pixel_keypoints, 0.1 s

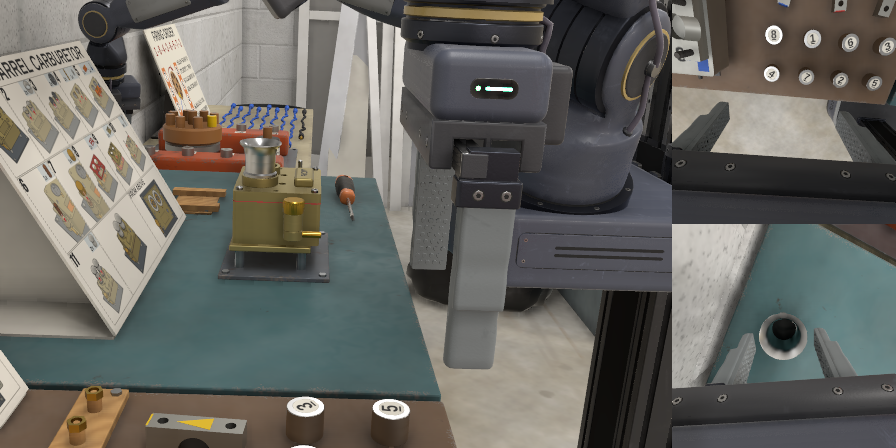R -410 -140 1317, -16 86 48, 85 -12 51, 60. L 56 32 378, -4 95 30, -3 -30 95, 110. Base. Camera 1128, 5 -95 -30

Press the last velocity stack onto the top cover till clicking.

R270300504244398503292393504 L632231500 B500500500
